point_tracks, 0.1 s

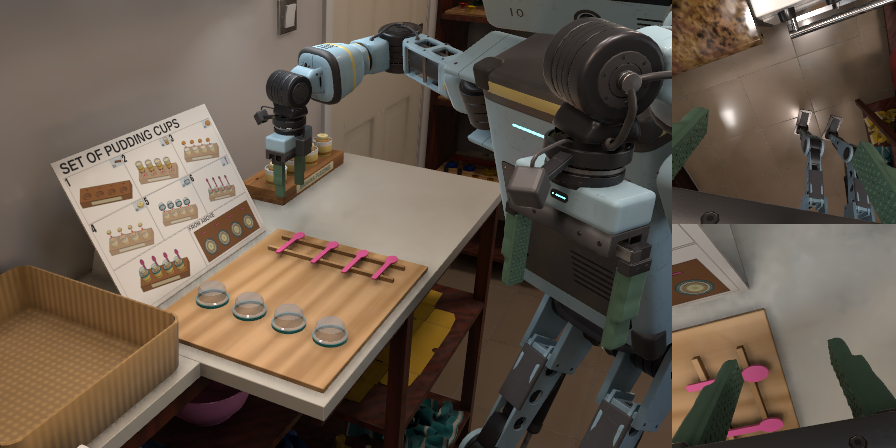R -98 -83 1545, -2 90 44, 48 -38 79, 66. L 201 68 649, -2 90 43, -51 -38 77, 110. Base. Camera 1560, 2 -90 -43
0: (288.4, 130.3, 1.492)
1: (278.1, 190.9, 1.511)
2: (299.4, 177.3, 1.579)
10: (581.7, 174.1, 0.598)
11: (509.4, 268.3, 0.699)
12: (618.7, 335.1, 0.599)
base: (0.000, 0.000, 0.000)

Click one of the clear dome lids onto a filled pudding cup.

0: (292.9, 140.3, 1.449)
1: (282.4, 202.6, 1.467)
2: (304.1, 188.1, 1.535)
10: (581.8, 174.1, 0.598)
11: (509.3, 268.2, 0.699)
12: (618.7, 335.0, 0.599)
